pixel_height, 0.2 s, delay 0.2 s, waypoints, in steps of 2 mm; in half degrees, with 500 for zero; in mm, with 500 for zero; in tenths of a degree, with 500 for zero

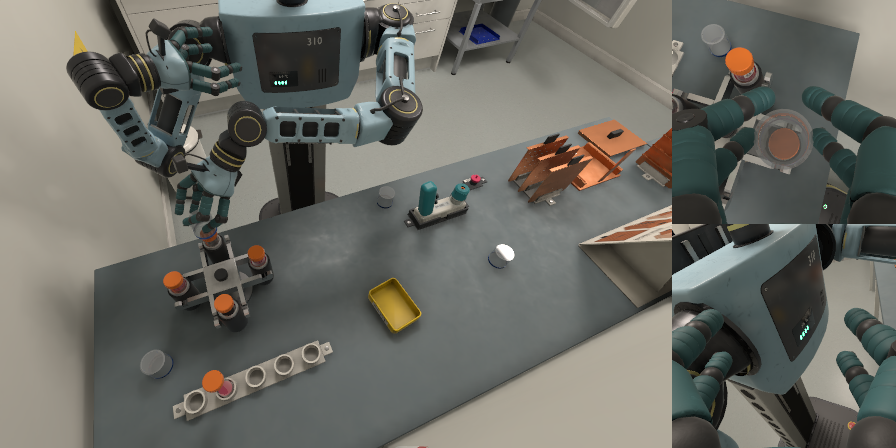R -222 353 643, 72 15 68, 62 29 -73, 85, tips 19 -51 131, 19 51 131, -19 51 131, -19 -51 131. L -267 534 375, -55 71 -45, -63 0 78, 18, tips 19 20 129, 19 -14 127, -19 -29 131, -19 29 131. Base. Camera 1541, 3 82 57, 100 -4 0

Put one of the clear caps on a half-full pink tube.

R218057594500500500499t500500500i500500499m500500499r500500499 L196222492500500500499t500500500i500501500m500516496r500484496 B500500500
